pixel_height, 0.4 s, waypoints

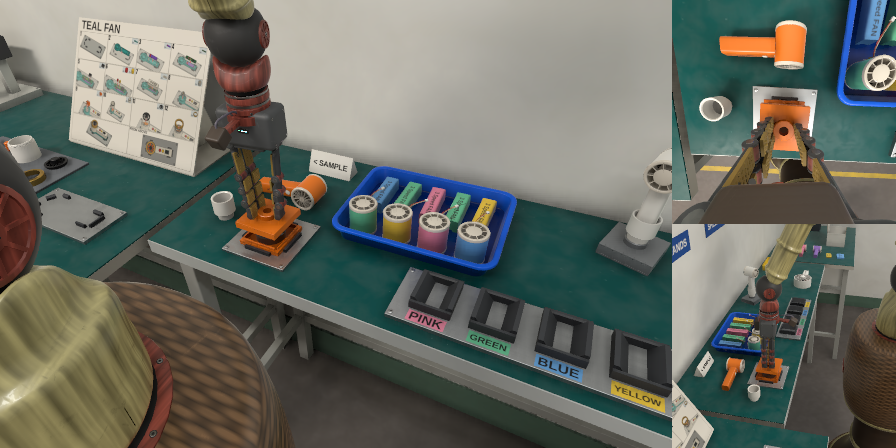R -135 437 616, 1 100 0, 93 -1 -38, 32. Camera 515, -3 62 79, 100 4 0

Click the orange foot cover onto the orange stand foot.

R268213057500500501492
